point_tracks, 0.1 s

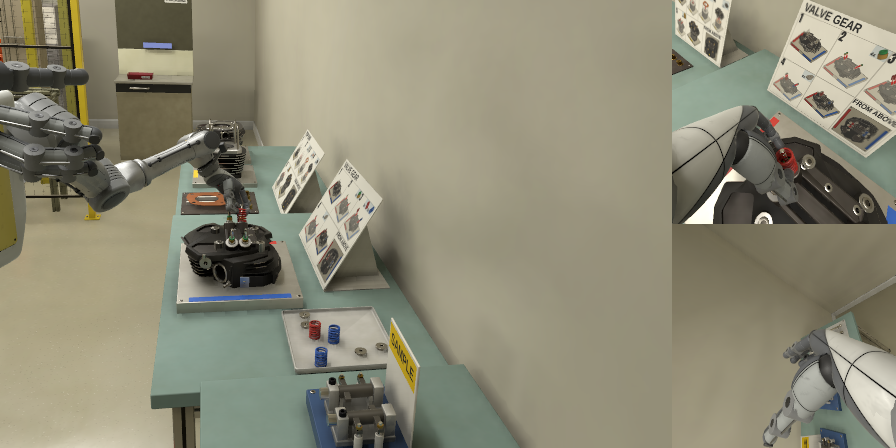R -242 -113 610, 91 -5 42, 34 68 -65, 104, tips 9 -10 133, 25 112 135, 7 113 135, -11 113 131. L -272 -29 1861, 36 90 -24, -39 -8 -92, 20, tips 16 -26 122, 17 -75 123, 7 -47 80, -11 -44 71. Base. Camera 790, 5 -94 -35
0: (-69.3, 100.2, 0.560)
1: (73.9, 68.7, 0.650)
2: (84.6, 142.8, 0.570)
3: (0.009, -0.010, 0.133)
4: (0.025, 0.112, 0.135)
5: (0.007, 0.113, 0.135)
6: (-0.011, 0.113, 0.131)
10: (227.4, 176.1, 1.889)
11: (237.0, 212.2, 1.843)
12: (244.3, 213.6, 1.879)
13: (0.016, -0.026, 0.122)
14: (0.017, -0.075, 0.123)
15: (0.007, -0.047, 0.080)
16: (-0.011, -0.044, 0.071)
base: (0.000, 0.000, 0.000)

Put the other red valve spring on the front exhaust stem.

0: (-69.2, 100.5, 0.560)
1: (74.0, 68.8, 0.650)
2: (84.8, 142.9, 0.570)
10: (227.3, 170.5, 1.891)
11: (236.9, 206.5, 1.845)
12: (244.1, 208.0, 1.881)
16: (-0.011, -0.044, 0.070)
